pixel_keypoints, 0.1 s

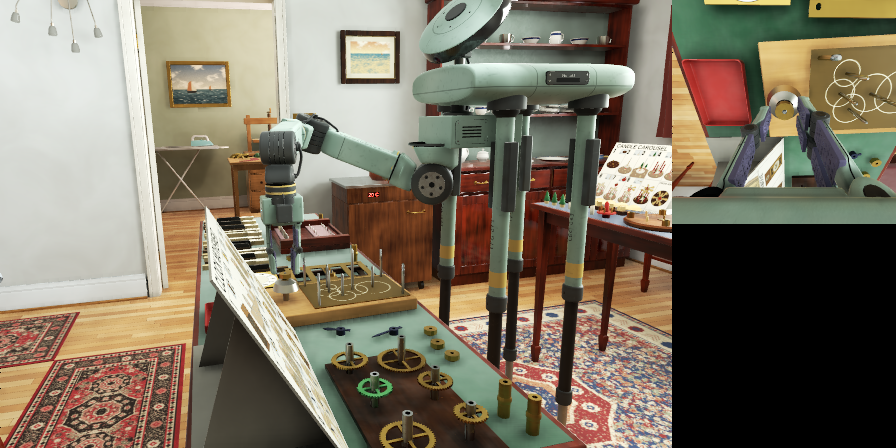R -110 86 1039, 3 98 21, 97 -8 24, 33. Base. Camera 415, -2 -98 -22

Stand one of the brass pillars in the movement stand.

R446450517436533517461530517 B500500500
